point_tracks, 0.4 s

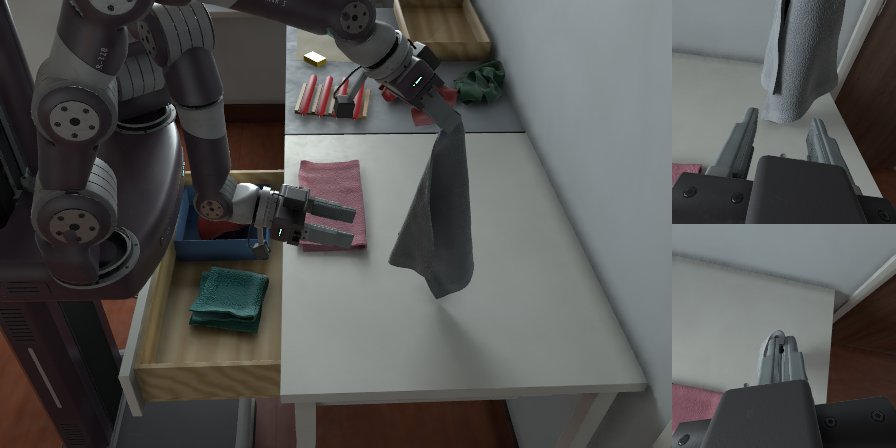R 160 -151 895, 67 50 55, 34 45 -83, 3. L 18 5 1052, 97 23 10, -8 67 -73, 51. Base. Camera 1015, 2 -74 -67
0: (394.5, 65.3, 0.829)
1: (442.2, 116.2, 0.904)
2: (450.0, 121.0, 0.885)
10: (276.2, 209.8, 1.039)
11: (344.0, 240.5, 1.026)
12: (346.9, 212.1, 1.078)
base: (0.000, 0.000, 0.000)

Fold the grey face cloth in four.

0: (394.4, 65.1, 0.829)
1: (442.6, 116.2, 0.903)
2: (449.5, 120.5, 0.886)
10: (276.2, 209.9, 1.040)
11: (344.0, 240.5, 1.026)
12: (346.9, 212.2, 1.078)
